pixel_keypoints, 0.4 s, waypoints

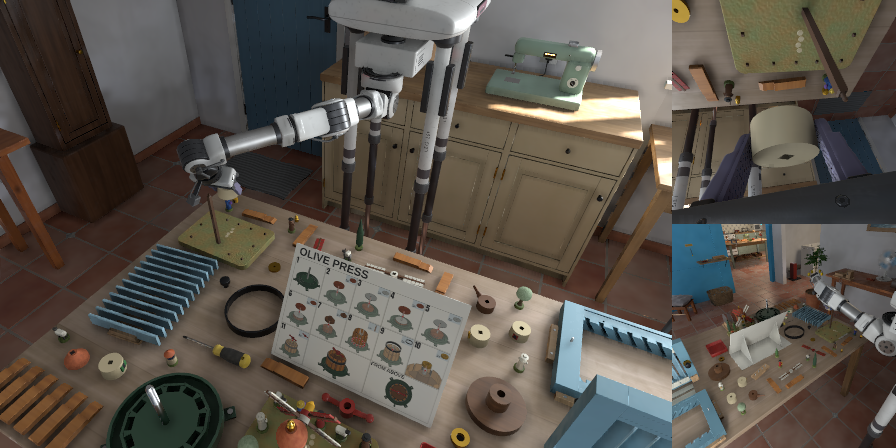R -308 -100 1231, 11 26 96, -97 -16 15, 58. Base. Camera 972, 2 -77 -64

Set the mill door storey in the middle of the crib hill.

R367416516383437525358443502
